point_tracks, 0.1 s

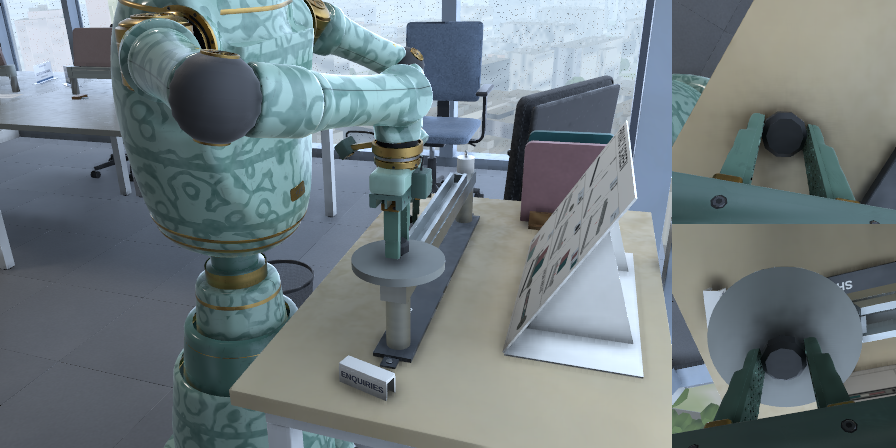R 88 28 924, 3 93 38, 36 -36 86, 35. L 154 -14 1439, 6 76 65, 100 -2 -7, 34. Base. Camera 559, -4 -92 -38
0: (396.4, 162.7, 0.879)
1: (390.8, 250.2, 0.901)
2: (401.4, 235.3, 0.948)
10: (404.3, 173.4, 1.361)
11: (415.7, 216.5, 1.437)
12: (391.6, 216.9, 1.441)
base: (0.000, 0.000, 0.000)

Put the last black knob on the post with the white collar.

0: (396.3, 162.7, 0.879)
1: (394.1, 245.2, 0.916)
2: (398.0, 239.8, 0.933)
10: (403.9, 170.9, 1.359)
11: (413.3, 214.2, 1.435)
12: (393.4, 214.5, 1.438)
